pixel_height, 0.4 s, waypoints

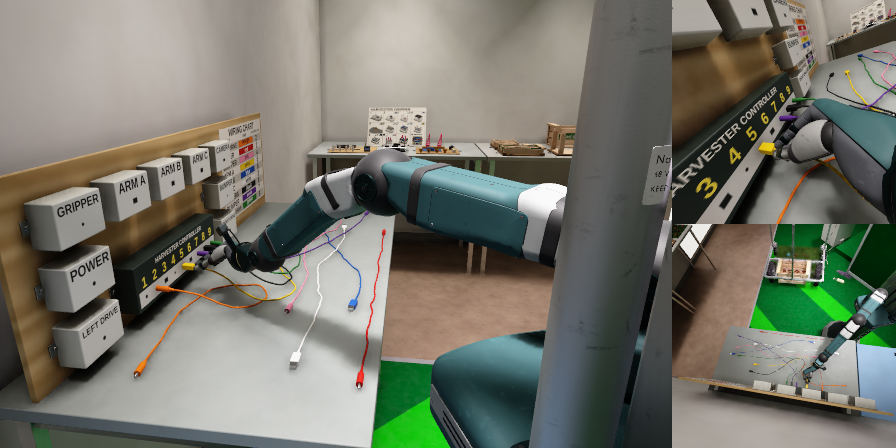R -325 418 994, -90 44 7, 8 0 100, 0, tips 11 40 125, 16 53 126, 6 45 63. Base. Camera 491, 0 31 95, 100 1 0

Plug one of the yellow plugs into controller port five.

R199264072500500500500t505516494i503483493m500500500 B500500499
